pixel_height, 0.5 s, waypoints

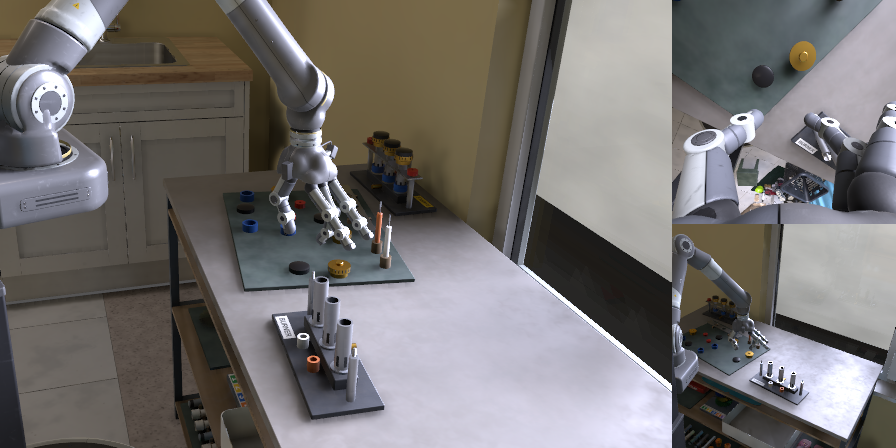R -23 629 1339, 4 100 -3, 81 -5 -58, 55, tips 0 -40 176, 30 125 157, 0 38 178, -30 124 157. Base. Camera 759, 3 42 91, 100 -6 0

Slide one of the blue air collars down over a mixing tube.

R292208092501520501501t500500500i500500500m500500500r500500500 B500500500
